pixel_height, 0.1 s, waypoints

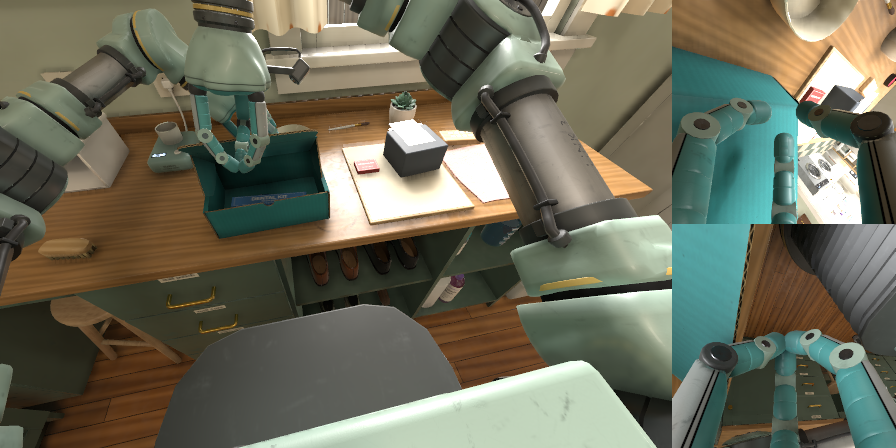R -136 218 299, -11 96 -27, 3 -26 -96, 0, tips 0 -6 146, 7 4 147, -6 5 147. L -154 308 532, 60 77 21, 11 -35 93, 24, tips 0 20 146, 17 -10 146, -17 -10 146. Base. Camera 445, 0 77 64, 100 0 0

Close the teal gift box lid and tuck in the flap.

R238160227500500500500t500503498i496497498m505497497 L269131135500500499501i500500501m501500500 B500500500
